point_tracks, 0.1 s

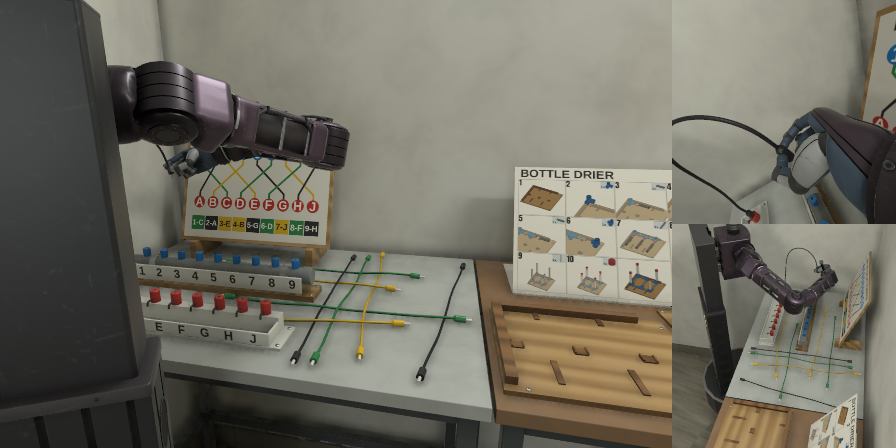R -391 -123 1004, -68 56 -48, -65 -14 75, 2, tips 13 28 90, 17 47 92, 5 37 53, -9 35 47, -18 35 43. Base. Camera 420, -1 -96 -27
0: (207.9, 145.0, 1.061)
1: (167.1, 169.9, 0.996)
2: (163.7, 169.4, 1.012)
3: (0.013, 0.028, 0.090)
4: (0.017, 0.047, 0.092)
5: (0.005, 0.037, 0.053)
6: (-0.009, 0.035, 0.047)
7: (-0.018, 0.035, 0.043)
base: (0.000, 0.000, 0.000)

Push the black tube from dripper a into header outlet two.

0: (203.0, 168.2, 1.077)
1: (160.0, 188.6, 1.004)
2: (156.7, 187.7, 1.018)
3: (0.016, 0.041, 0.083)
4: (0.018, 0.034, 0.084)
